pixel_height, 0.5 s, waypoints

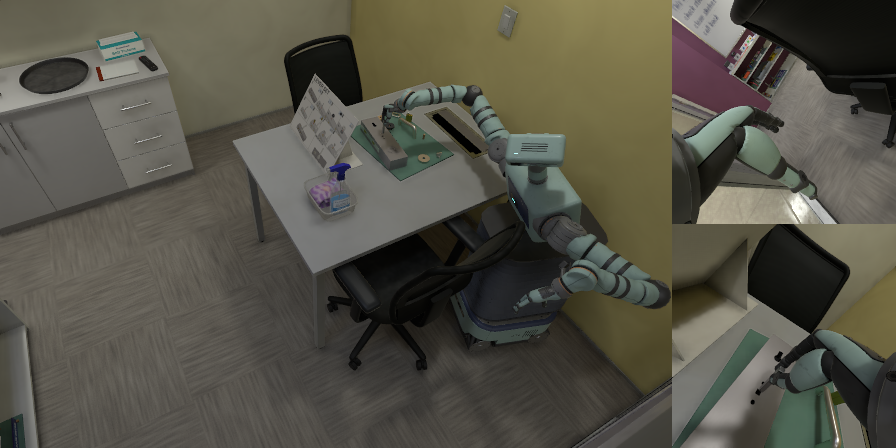R 253 1287 1764, -23 97 -8, -38 -1 93, 0, tips 12 31 105, 13 48 106, 5 37 55. L 649 1265 762, 0 100 0, 99 0 16, 81, tips 13 10 103, 18 -89 104, 3 -89 105. Base. Camera 1440, 2 75 66, 100 -2 0

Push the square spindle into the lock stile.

R383124135502510501500t501507498i501493498m500500500 L529306175 B500500500
